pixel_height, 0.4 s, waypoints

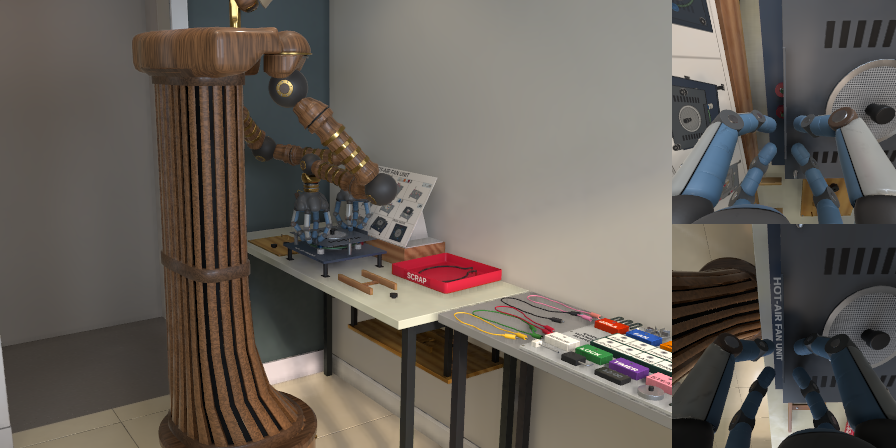R -93 657 2672, 1 100 1, 97 0 -23, 44, tips 0 -32 179, 32 1 178, 0 32 178, -32 -1 179. L 68 658 2865, 0 100 -1, -24 -1 -97, 41, tips 0 32 176, 29 0 176, 0 -29 176, -30 0 176. Base. Camera 789, 0 22 98, 100 0 0

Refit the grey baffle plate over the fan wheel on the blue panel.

R313230158500494500503t500500500i503498501m499503501r500500500 L349218158500500500503t500500502i502500502m500498502r499500502 B500500500
